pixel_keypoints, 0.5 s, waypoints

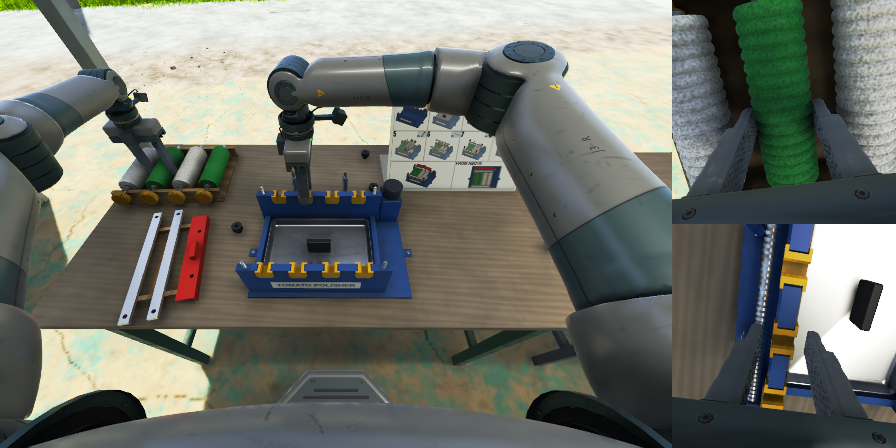R -77 -81 631, 0 63 78, 1 78 -63, 42. L -556 -172 798, 0 61 79, 100 -3 3, 55. Base. Head 0 52. Camera 567, 0 -61 -79

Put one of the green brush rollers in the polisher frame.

R514368389508424409515451405 L291327375329389385308386396 B500500500 E501500
